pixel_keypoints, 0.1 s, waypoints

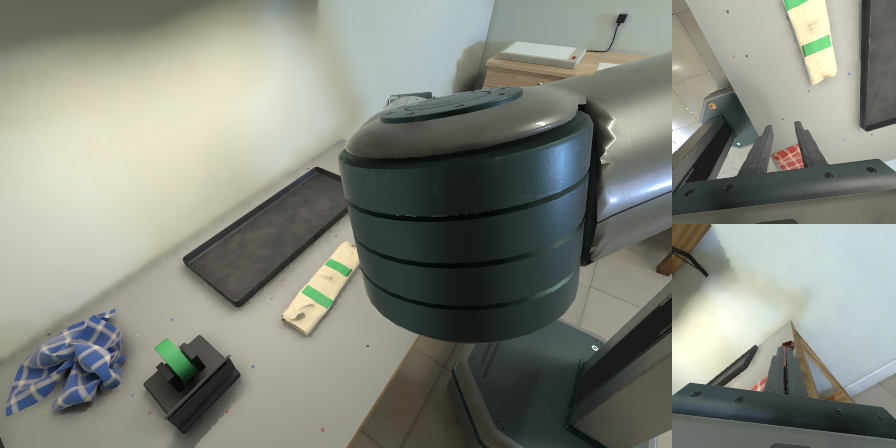R 425 -162 969, -83 -29 48, 45 18 88, 3. L 159 -2 668, 20 57 80, -67 -51 53, 40. Base. Camera 1378, -5 -74 -67

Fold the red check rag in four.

R684427480639413485640413476 L573439502564486501587508501 B500500500
